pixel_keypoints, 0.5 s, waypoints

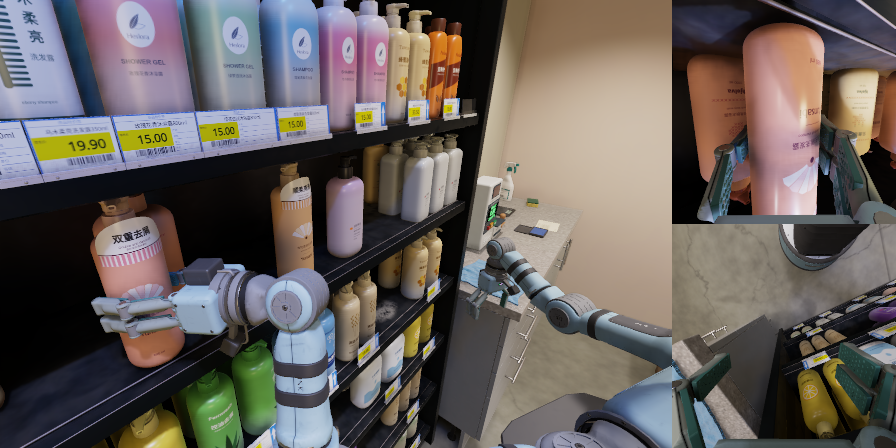R 498 286 1045, 1 92 39, -93 15 -34, 120. L -266 96 426, -96 4 26, -23 38 -90, 70. Camera 1598, -1 -92 -39

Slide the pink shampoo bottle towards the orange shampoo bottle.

R656582500665621500633636500 L381597495277623505324571486
